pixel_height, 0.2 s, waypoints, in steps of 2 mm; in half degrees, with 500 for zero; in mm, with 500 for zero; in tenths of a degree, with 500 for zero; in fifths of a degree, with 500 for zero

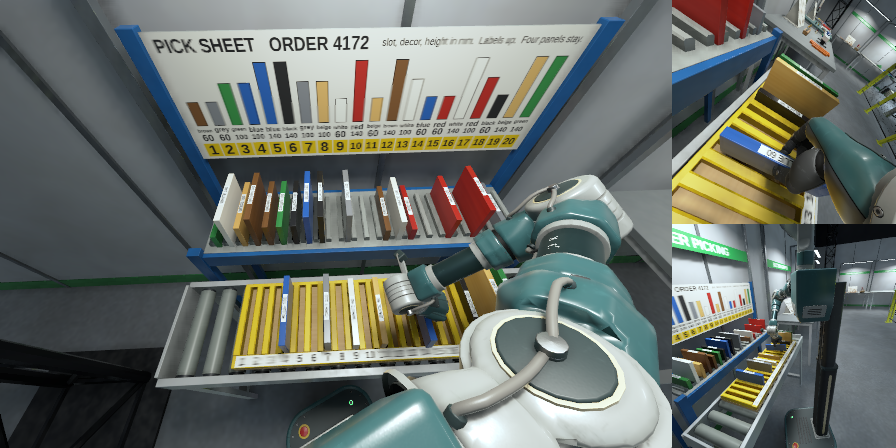R 251 708 247, 2 99 11, 100 -2 4, 4, tips 15 33 124, 16 59 125, 7 45 62, -10 43 56, -22 42 51. Base. Head -26 52. Camera 1577, 0 79 61, 100 0 0

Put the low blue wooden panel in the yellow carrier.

R421306428500500500496t505537481i507465479m500500500r500499500l500500500 B500500500 E501499
